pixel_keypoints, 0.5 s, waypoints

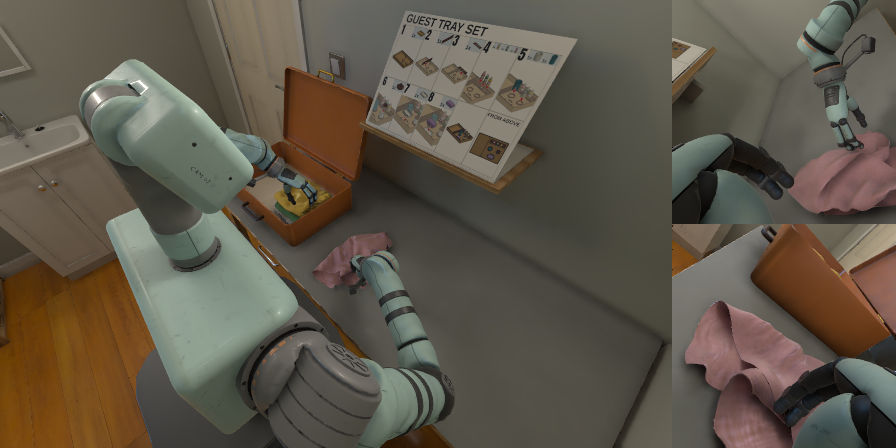R 70 161 955, 4 65 76, -37 -70 61, 40, tips 12 12 105, 18 66 105, 3 65 106. L -102 -67 936, 20 71 68, -95 -4 32, 45, tips 13 -11 105, 18 -68 106, 4 -68 105. Base. Camera 836, -7 -69 -72

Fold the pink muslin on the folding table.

R522546520525588522519569515t500500500i500500500m500500500 L454417500455465501476466498t501500500i500500500m500500500
